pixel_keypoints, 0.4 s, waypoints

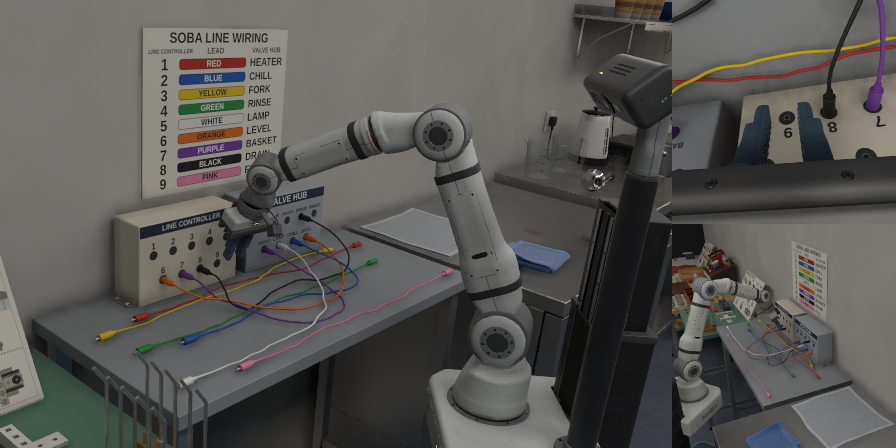R -225 63 1603, -38 74 55, -71 16 -69, 23. Base. Camera 681, 9 -94 -32

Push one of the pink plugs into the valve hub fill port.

R458471517453529518436532524 B500500500
